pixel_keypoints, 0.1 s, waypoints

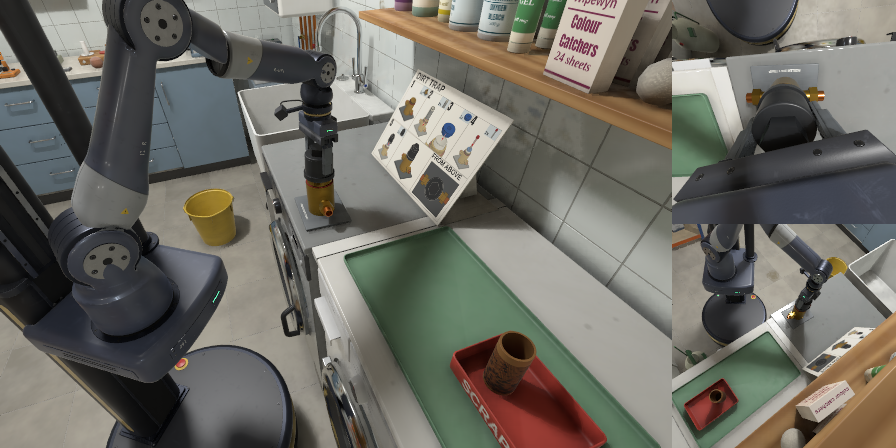R -44 -155 886, -1 79 61, -52 -52 67, 71. Base. Camera 1448, -4 -77 -64

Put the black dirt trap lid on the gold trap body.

R480340499489419503473399496 B500500500
